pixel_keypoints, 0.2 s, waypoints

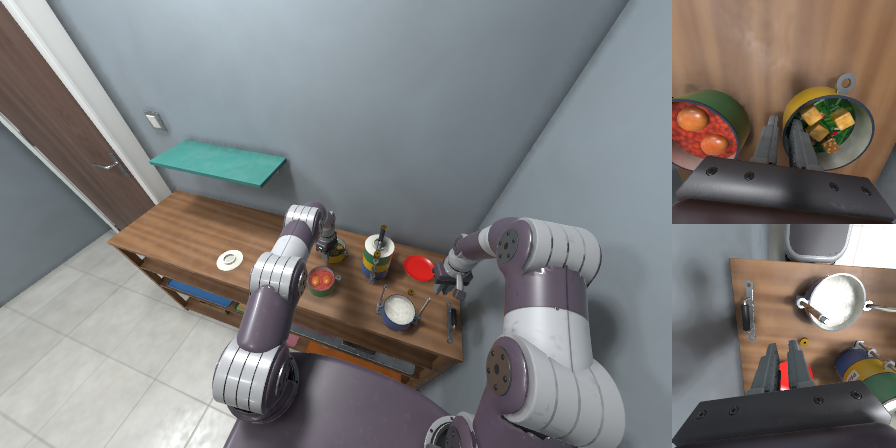R 347 217 743, 0 69 72, -100 -6 5, 16. L -38 139 994, 0 70 71, 47 -63 61, 19. Base. Camera 862, 0 -70 -72

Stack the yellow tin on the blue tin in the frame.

R617567499 L489520502493542502488551502 B500500500
